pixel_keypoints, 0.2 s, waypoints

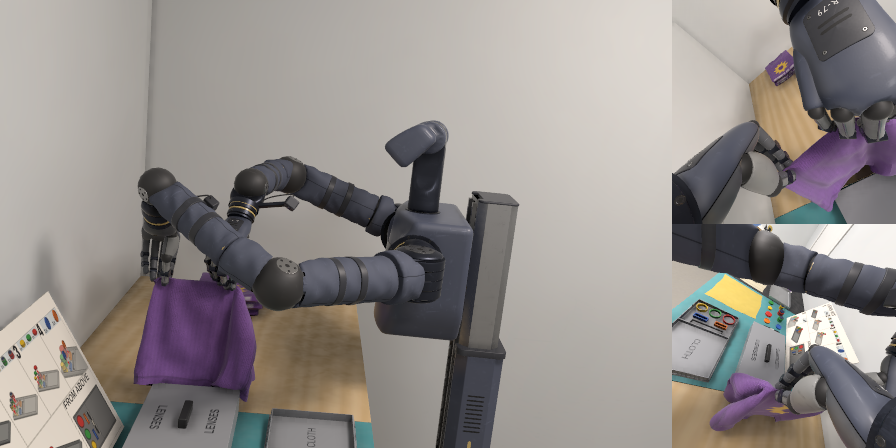R -214 123 1587, -9 98 16, -26 13 -96, 0, tips 12 39 125, 18 51 126, 4 51 126, -13 47 122, -27 49 109. L -350 110 1583, -9 99 12, 8 12 -99, 1, tips 15 -32 125, 19 -49 125, 3 -48 126, -12 -47 122, -28 -49 109. Base. Camera 1536, 9 -97 -21

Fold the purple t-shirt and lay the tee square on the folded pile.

R401504512399586512396589512t506524490i501486494m500493496r500501500l500500500 L336494512332581513333579509t503477492i501513495m502507497r500500500l500499500 B500500500
